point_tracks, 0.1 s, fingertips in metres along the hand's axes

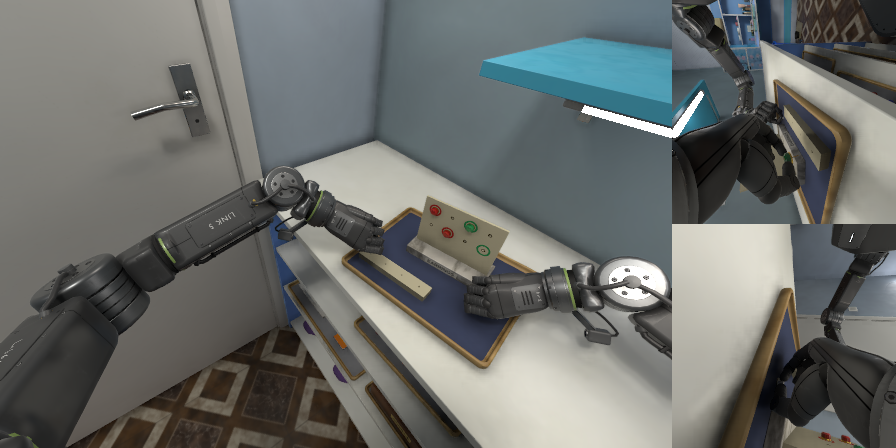R 238 130 518, -30 10 95, -93 21 -32, 0, tips 15 29 90, 16 46 92, 6 36 60, -8 34 53, -18 33 48. L 75 32 565, 64 18 75, -60 -49 63, 4, tips 15 -26 90, 15 -49 92, 6 -37 58, -8 -34 51, -18 -34 46. Base. Camera 449, 0 -75 -66
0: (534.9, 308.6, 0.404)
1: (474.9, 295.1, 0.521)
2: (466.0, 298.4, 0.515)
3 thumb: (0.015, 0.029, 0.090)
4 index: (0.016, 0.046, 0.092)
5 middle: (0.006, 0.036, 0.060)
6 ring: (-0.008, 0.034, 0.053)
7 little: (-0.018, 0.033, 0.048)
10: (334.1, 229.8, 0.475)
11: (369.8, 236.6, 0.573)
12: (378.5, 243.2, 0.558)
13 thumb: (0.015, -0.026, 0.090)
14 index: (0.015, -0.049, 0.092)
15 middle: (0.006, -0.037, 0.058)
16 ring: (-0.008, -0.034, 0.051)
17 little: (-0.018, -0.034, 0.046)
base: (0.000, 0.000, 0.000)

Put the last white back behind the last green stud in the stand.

0: (538.2, 305.3, 0.399)
1: (476.9, 292.4, 0.516)
2: (467.7, 295.7, 0.509)
3 thumb: (0.014, 0.033, 0.089)
4 index: (0.016, 0.042, 0.090)
5 middle: (0.006, 0.036, 0.058)
6 ring: (-0.009, 0.034, 0.052)
7 little: (-0.017, 0.033, 0.047)
10: (334.0, 229.8, 0.475)
11: (370.6, 237.1, 0.571)
12: (377.7, 242.6, 0.559)
13 thumb: (0.015, -0.028, 0.090)
14 index: (0.016, -0.046, 0.090)
15 middle: (0.005, -0.037, 0.059)
